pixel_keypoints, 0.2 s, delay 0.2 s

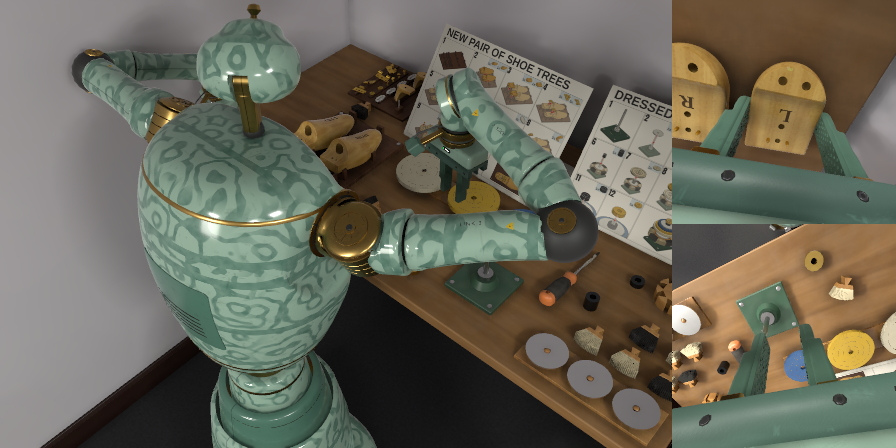R 219 -64 1269, 6 71 70, -57 -55 61, 30. L -288 -263 1853, 13 61 78, -71 -49 50, 62. Base. Camera 1982, -6 -71 -71

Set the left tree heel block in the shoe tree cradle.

R620371500 L381288485385331484402348487
